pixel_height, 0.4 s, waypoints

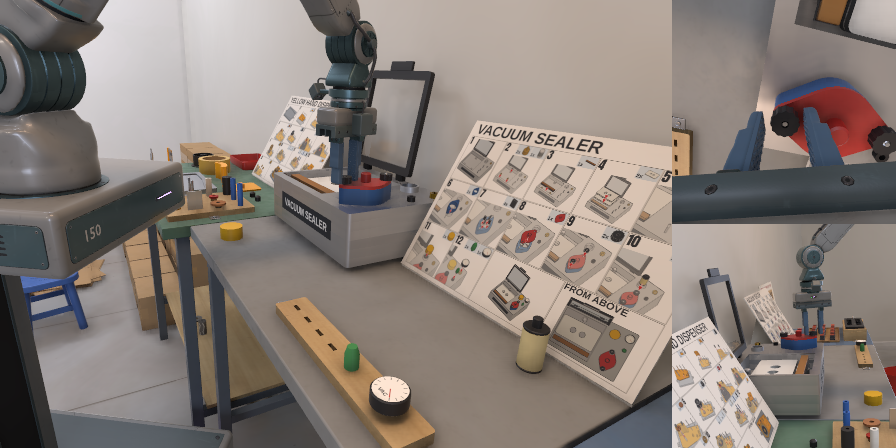R 22 174 790, -1 100 -1, 69 1 73, 33. Camera 337, 1 32 95, 100 -3 0

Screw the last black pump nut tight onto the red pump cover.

R344174163500439500467
